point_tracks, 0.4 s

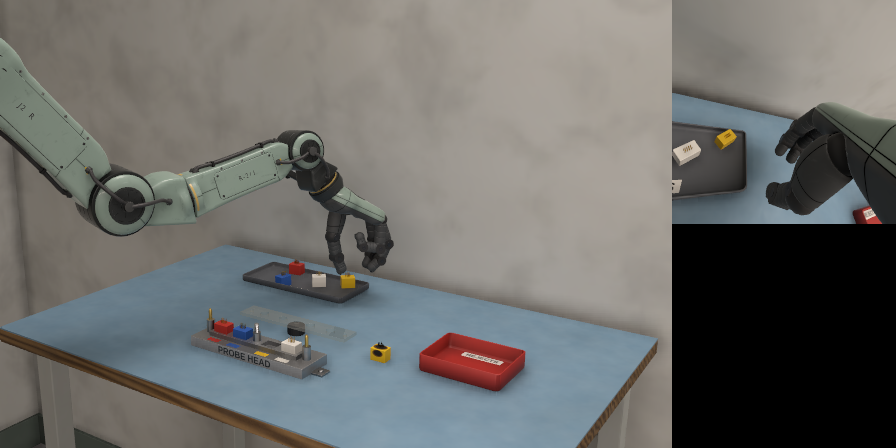R 38 74 1612, -1 96 27, 91 -10 40, 39, tips 19 27 148, 31 85 150, 8 85 149, -14 48 79. Camera 592, 0 -96 -27
0: (355.6, 200.8, 1.580)
1: (340.6, 263.8, 1.600)
2: (368.7, 260.0, 1.624)
3: (0.019, 0.027, 0.148)
4: (0.031, 0.085, 0.150)
5: (0.008, 0.085, 0.149)
6: (-0.014, 0.048, 0.079)

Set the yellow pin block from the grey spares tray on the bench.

0: (347.8, 190.1, 1.660)
1: (333.1, 249.6, 1.685)
2: (362.0, 247.6, 1.698)
5: (0.008, 0.086, 0.149)
